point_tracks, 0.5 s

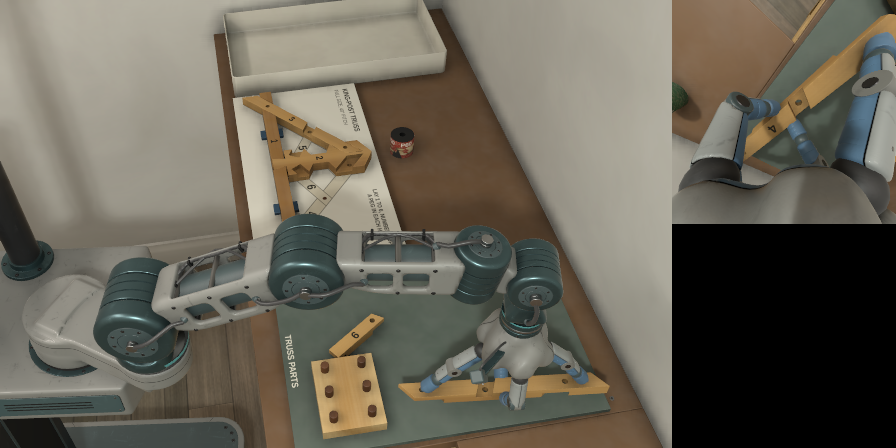R 256 244 1191, 1 69 73, -6 -72 69, 20, tips 0 -20 156, 117 0 144, 0 19 157, -117 0 144. Base. Camera 1115, -2 -68 -73
0: (515.2, 337.6, 1.103)
1: (505.7, 394.9, 1.177)
2: (500.4, 372.3, 1.204)
3: (0.000, -0.020, 0.156)
4: (0.117, 0.000, 0.144)
5: (0.000, 0.019, 0.157)
6: (-0.117, 0.000, 0.144)
base: (0.000, 0.000, 0.000)

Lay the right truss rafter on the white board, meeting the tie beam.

0: (489.3, 305.5, 1.124)
1: (478.8, 359.3, 1.204)
2: (479.8, 345.9, 1.220)
3: (0.000, -0.002, 0.146)
4: (0.110, 0.000, 0.149)
5: (0.000, -0.010, 0.139)
6: (-0.111, 0.000, 0.148)
